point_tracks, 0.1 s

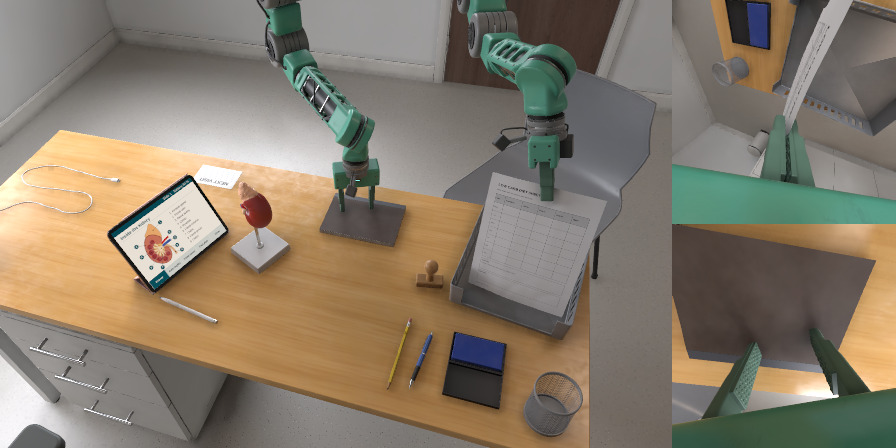R 54 -46 1407, 5 69 72, -99 10 -3, 64. L 404 -41 1027, 17 91 39, 44 -42 79, 1. Base. Camera 1013, -5 -68 -73
0: (354.9, 170.7, 1.320)
1: (371.7, 204.0, 1.408)
2: (339.8, 207.1, 1.406)
10: (545.4, 140.7, 0.981)
11: (547.3, 199.2, 1.036)
12: (545.8, 203.6, 1.019)
base: (0.000, 0.000, 0.000)

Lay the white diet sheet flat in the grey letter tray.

0: (354.3, 159.5, 1.301)
1: (373.0, 193.6, 1.390)
2: (337.3, 197.1, 1.387)
10: (546.8, 136.1, 1.032)
11: (548.5, 192.3, 1.086)
12: (547.2, 196.1, 1.070)
